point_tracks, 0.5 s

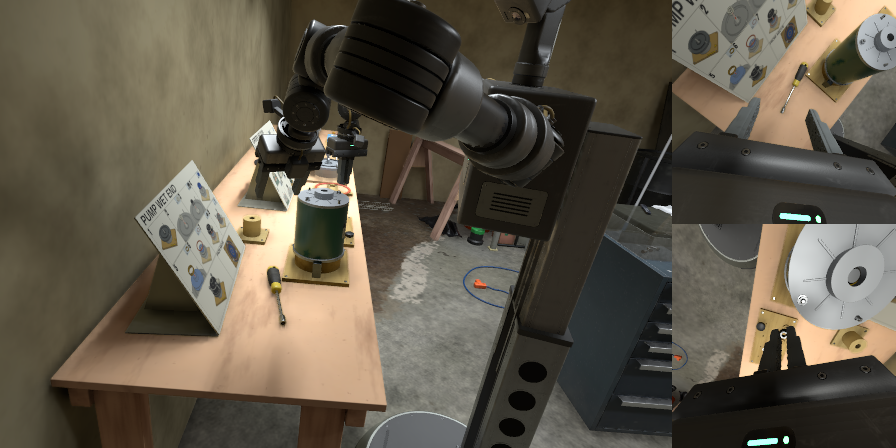R 22 -130 1193, -11 91 39, -86 11 -50, 9. L -111 -68 790, -33 60 73, 87 -10 47, 65. Base. Camera 575, 10 -92 -39
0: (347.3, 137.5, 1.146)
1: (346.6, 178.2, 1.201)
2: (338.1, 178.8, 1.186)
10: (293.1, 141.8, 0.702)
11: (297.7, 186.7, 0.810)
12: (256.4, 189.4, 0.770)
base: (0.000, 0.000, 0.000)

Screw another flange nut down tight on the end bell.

0: (345.6, 140.2, 1.040)
1: (343.9, 184.4, 1.096)
2: (336.9, 185.8, 1.078)
10: (293.1, 141.8, 0.702)
11: (297.7, 186.6, 0.810)
12: (256.4, 189.4, 0.770)
